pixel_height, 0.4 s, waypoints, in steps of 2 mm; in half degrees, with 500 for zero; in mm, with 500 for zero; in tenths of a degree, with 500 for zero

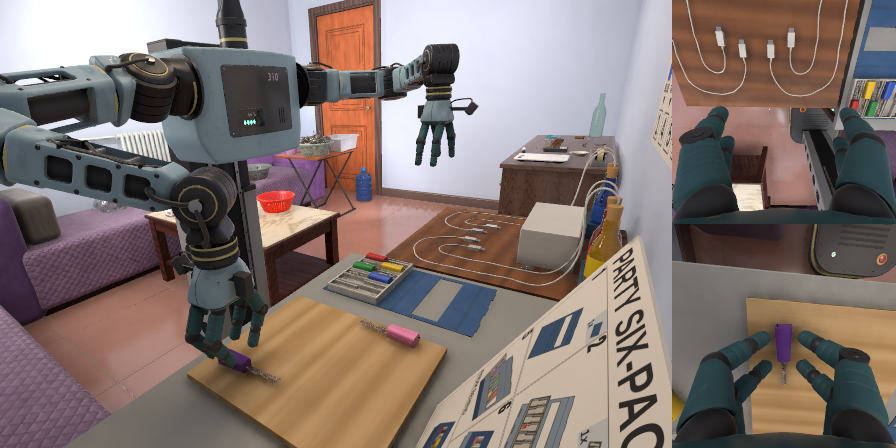R -167 330 426, 0 100 0, 50 0 87, 28, tips 19 -22 131, 19 22 131, -19 22 131, -19 -22 131. L 243 154 897, 0 100 0, -57 0 -82, 112, tips 19 66 131, 19 -66 131, -19 -66 131, -19 66 131. Base. Camera 1140, -2 34 94, 100 5 0

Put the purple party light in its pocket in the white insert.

R234354395500501500491t500504501i500495500m500495500r500505500 L435155493500500500500 B500500500
